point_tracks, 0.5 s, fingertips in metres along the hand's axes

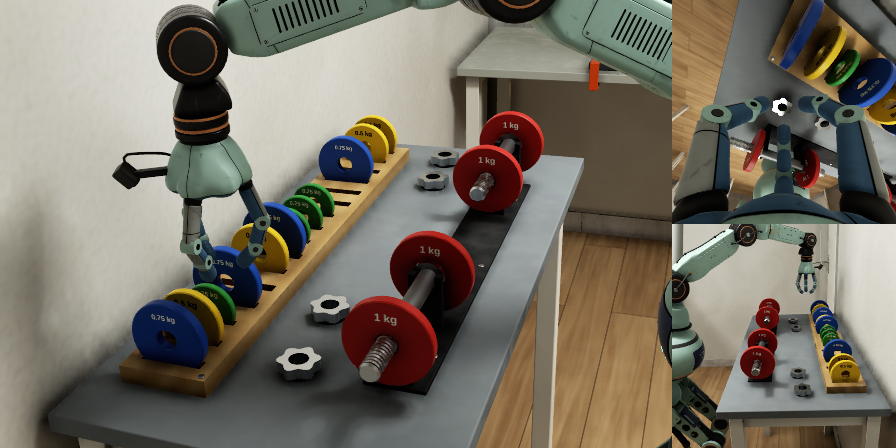R -135 40 1048, 7 91 41, 37 -40 84, 37, tips 0 -27 147, 23 14 146, -23 13 147. Base. Camera 635, -6 -91 -42
0: (205.9, 160.6, 0.999)
1: (206.8, 268.6, 1.024)
2: (230.3, 247.1, 1.072)
3 thumb: (0.000, -0.027, 0.147)
4 index: (0.023, 0.014, 0.146)
5 middle: (-0.023, 0.013, 0.147)
base: (0.000, 0.000, 0.000)

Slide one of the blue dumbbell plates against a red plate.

0: (170.1, 167.2, 1.014)
1: (171.2, 273.7, 1.038)
2: (196.2, 252.1, 1.087)
